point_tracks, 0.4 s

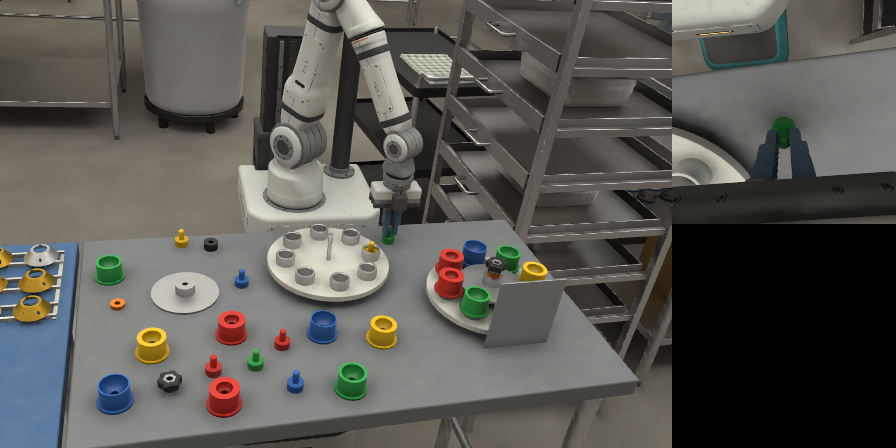R 128 13 1685, -9 85 52, 97 -3 23, 11. Base. Camera 912, 10 -85 -52
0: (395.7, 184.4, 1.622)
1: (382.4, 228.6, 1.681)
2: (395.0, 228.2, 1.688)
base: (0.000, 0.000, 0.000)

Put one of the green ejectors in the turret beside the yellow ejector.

0: (395.7, 179.2, 1.614)
1: (384.8, 223.8, 1.674)
2: (392.9, 223.5, 1.678)
